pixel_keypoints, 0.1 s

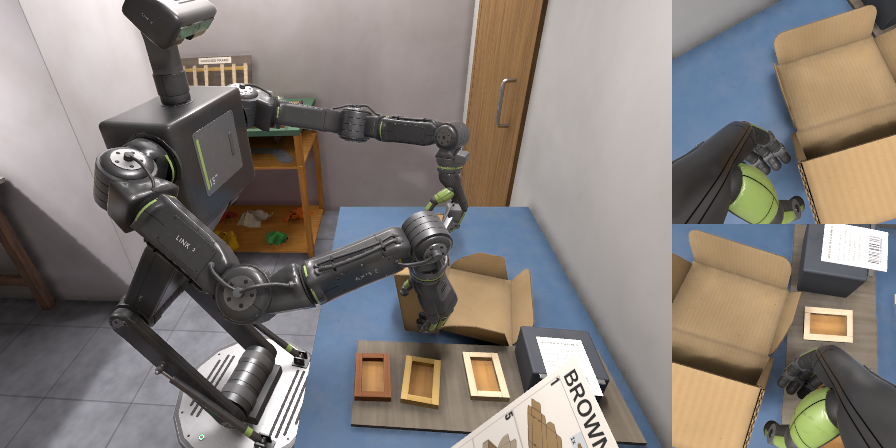R 160 153 815, -34 37 86, 74 67 0, 40, tips 15 19 124, 21 74 125, 4 74 125, -12 75 122, -28 77 109. L 247 2 1038, -58 76 28, -81 -55 -19, 40, tips 15 -20 124, 21 -74 125, 4 -74 126, -12 -75 122, -28 -77 109. Base. Camera 694, -6 -84 -54

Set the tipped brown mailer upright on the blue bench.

R614587508567593507591626507t500500500i500501500m500500500r500500500l500500500 L628446495588493496604510495t500500500i501500500m500500500r500500500l500500500 B500500500
